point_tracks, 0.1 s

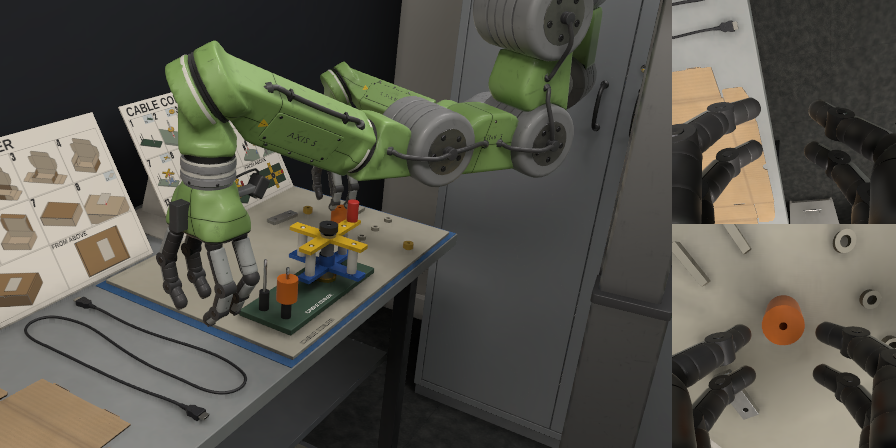R -6 -56 1749, -7 91 41, 45 39 -80, 47, tips 18 -31 146, 18 31 147, -18 31 146, -18 -31 146. L -149 88 926, -7 91 41, 76 32 -56, 35, tips 18 25 147, 18 -25 147, -18 -25 147, -18 25 147. Base. Camera 737, 7 -91 -41
0: (336.2, 144.9, 1.700)
1: (325.8, 191.7, 1.776)
2: (339.4, 202.8, 1.722)
3: (0.018, -0.031, 0.146)
4: (0.018, 0.031, 0.147)
5: (-0.018, 0.031, 0.146)
6: (-0.018, -0.031, 0.146)
10: (207.1, 204.0, 0.877)
11: (222.6, 308.2, 0.911)
12: (190.8, 290.7, 0.941)
13: (0.018, 0.025, 0.147)
14: (0.018, -0.025, 0.147)
15: (-0.018, -0.025, 0.147)
16: (-0.018, 0.025, 0.147)
base: (0.000, 0.000, 0.000)

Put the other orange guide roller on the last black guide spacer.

0: (335.9, 148.4, 1.704)
1: (325.5, 194.8, 1.780)
2: (339.1, 206.1, 1.726)
3: (0.018, -0.032, 0.146)
4: (0.018, 0.031, 0.146)
5: (-0.018, 0.030, 0.147)
6: (-0.018, -0.032, 0.146)
10: (207.3, 203.8, 0.877)
11: (222.9, 308.1, 0.911)
12: (190.9, 290.4, 0.942)
15: (-0.018, -0.024, 0.147)
16: (-0.018, 0.024, 0.147)
